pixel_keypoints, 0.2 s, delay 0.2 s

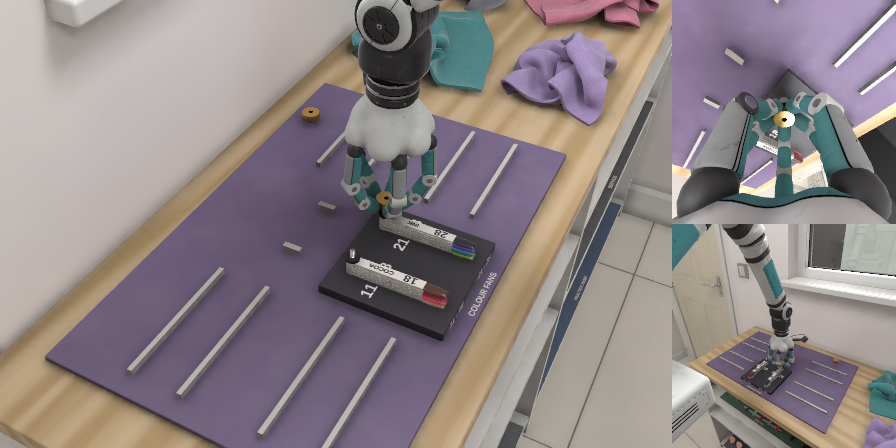R 62 -32 1002, -1 75 66, 73 46 -51, 20, tips 0 -17 146, 17 -6 146, 11 15 146, -11 16 146, -17 -6 146. Base. Camera 713, 1 -74 -67

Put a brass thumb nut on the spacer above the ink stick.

R553342502541456498557470506t500515491i481509488m488480487r512481487l519507488
